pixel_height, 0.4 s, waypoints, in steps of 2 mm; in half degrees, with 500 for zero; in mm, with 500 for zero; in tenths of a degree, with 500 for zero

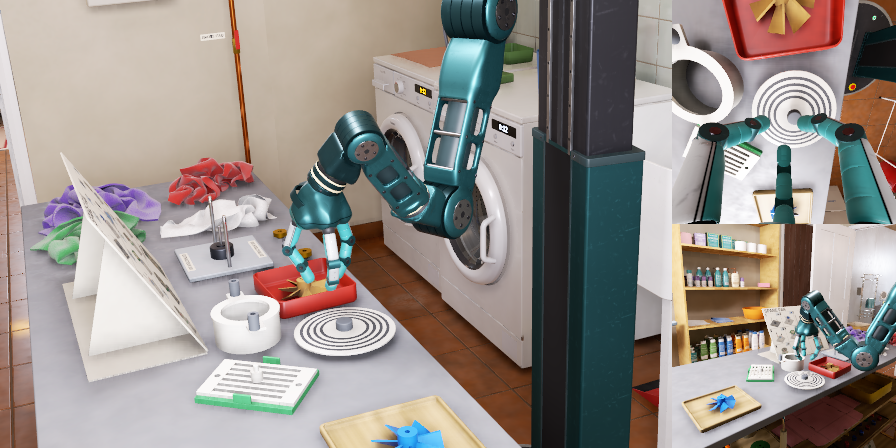R -57 587 1349, 0 100 1, 97 0 -24, 38, tips 0 -28 152, 23 13 152, -23 13 152. Base. Camera 1514, -2 35 94, 100 7 0

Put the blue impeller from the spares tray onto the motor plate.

R353311463500470500501t500500500i500500500m500500500 B500500500
